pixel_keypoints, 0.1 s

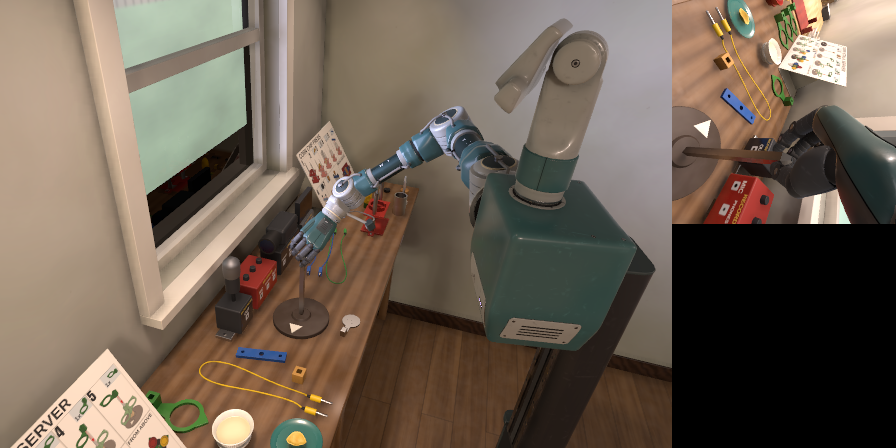R -91 95 1328, -56 62 55, -29 48 -83, 3, tips 17 39 123, 23 64 127, 4 50 124, -12 50 122, -27 52 109. Base. Camera 1006, 6 -85 -52

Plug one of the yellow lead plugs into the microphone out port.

R491512501469547503465555498t500499500i500501500m500503500r500504500l500504500
